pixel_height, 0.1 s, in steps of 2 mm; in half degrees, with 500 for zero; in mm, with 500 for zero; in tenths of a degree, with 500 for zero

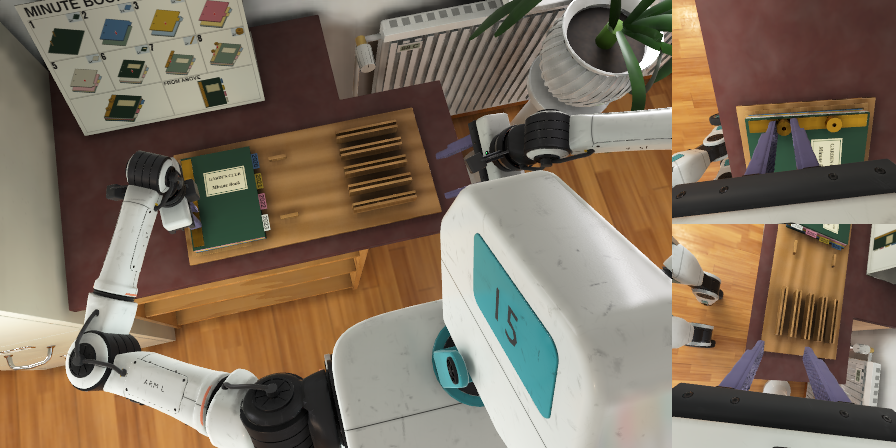R 214 925 351, -34 93 13, -21 -21 95, 65. L -299 1058 305, 0 100 -1, -29 1 96, 22. Base. Camera 1913, 0 96 26, 100 0 0

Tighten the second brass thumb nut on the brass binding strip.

R448173494500500500500 L192216427500558499478 B500500500
